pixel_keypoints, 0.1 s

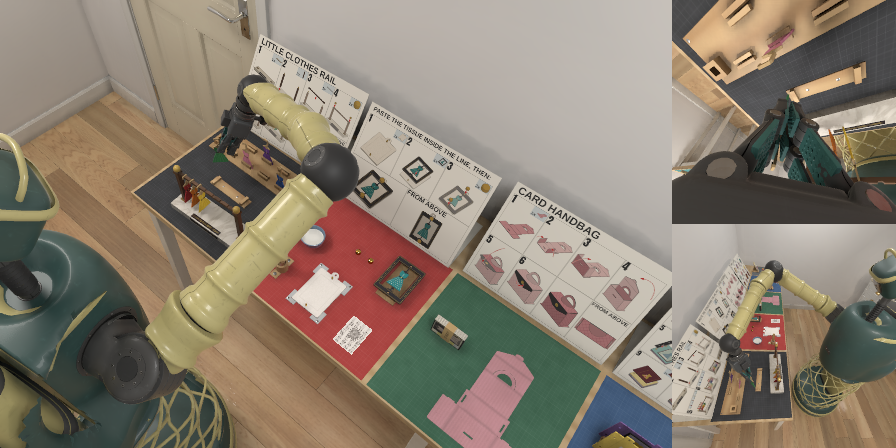R -320 -224 1575, -45 54 71, 11 82 -56, 2. Base. Camera 1310, 4 -57 -82

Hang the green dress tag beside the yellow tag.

R404354493391398487392402490 B500500500
